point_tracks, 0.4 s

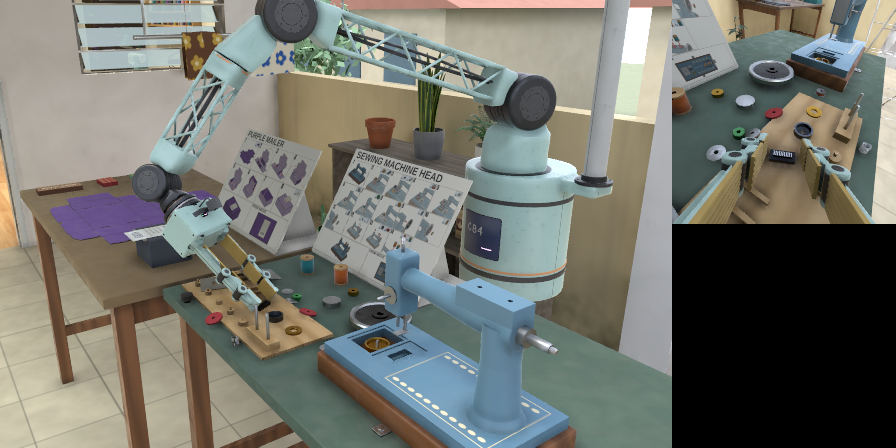R -168 148 1336, 69 70 -17, -49 28 -83, 50. Base. Camera 610, -1 -95 -32
0: (220.4, 252.2, 1.357)
1: (266.5, 286.0, 1.365)
2: (247.2, 298.1, 1.307)
base: (0.000, 0.000, 0.000)

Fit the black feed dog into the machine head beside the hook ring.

0: (220.4, 251.8, 1.356)
1: (264.3, 287.0, 1.358)
2: (249.6, 296.2, 1.314)
